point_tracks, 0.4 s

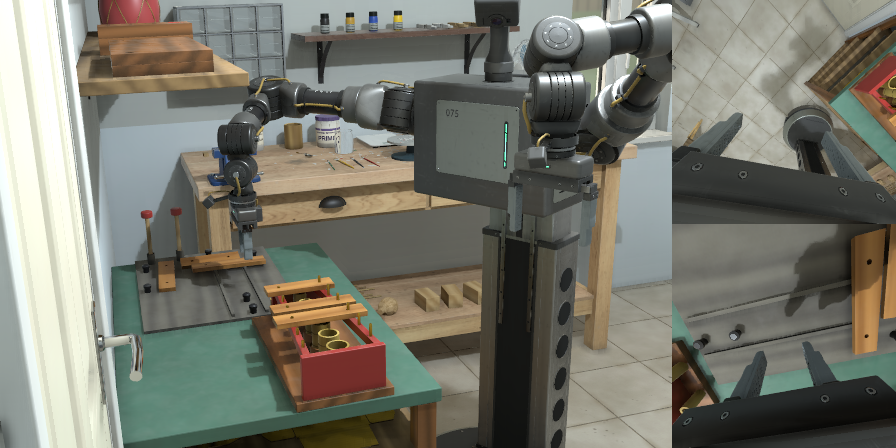R -227 68 1971, 3 96 29, -28 -28 92, 50. L 333 10 1220, 3 96 29, -72 -18 67, 110. Base. Camera 740, -3 -96 -29
0: (242.1, 204.3, 1.936)
1: (247.6, 254.4, 1.939)
2: (242.6, 245.8, 2.003)
10: (552.5, 153.8, 1.185)
11: (512.2, 221.5, 1.263)
12: (587.3, 237.3, 1.176)
base: (0.000, 0.000, 0.000)

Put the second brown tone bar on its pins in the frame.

0: (227.0, 203.8, 2.035)
1: (231.9, 251.5, 2.037)
2: (228.0, 243.6, 2.102)
10: (552.4, 153.9, 1.184)
11: (512.2, 221.7, 1.263)
12: (587.3, 237.4, 1.176)
